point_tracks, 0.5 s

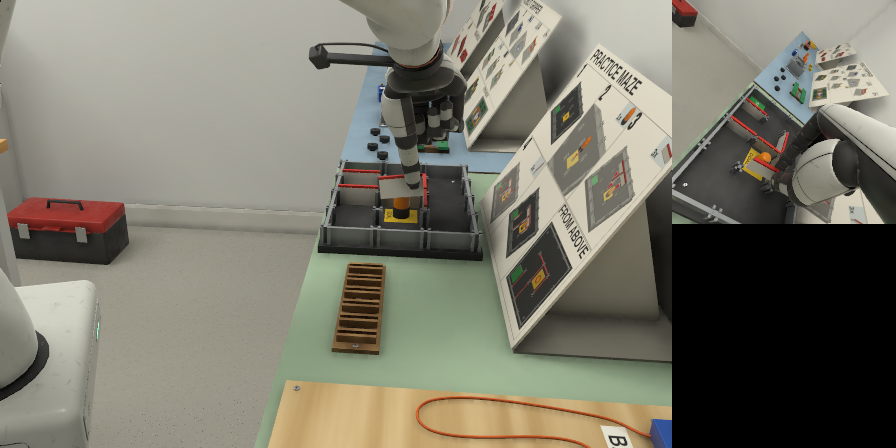R 111 -74 1001, 12 89 43, 15 -45 88, 0, tips 22 57 176, 24 78 178, 9 63 89, -14 60 80, -31 59 72. Camera 442, 1 -91 -41
0: (405.9, 90.3, 0.949)
1: (411.9, 174.2, 0.992)
2: (412.6, 168.9, 1.010)
3: (0.022, 0.057, 0.176)
4: (0.024, 0.078, 0.178)
5: (0.009, 0.063, 0.089)
6: (-0.014, 0.060, 0.080)
7: (-0.031, 0.059, 0.072)

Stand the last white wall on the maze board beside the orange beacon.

0: (404.2, 96.7, 0.951)
1: (412.1, 179.0, 0.998)
2: (412.9, 173.2, 1.015)
3: (0.024, 0.075, 0.169)
4: (0.026, 0.062, 0.171)
5: (0.009, 0.064, 0.089)
6: (-0.015, 0.062, 0.079)
7: (-0.030, 0.059, 0.073)
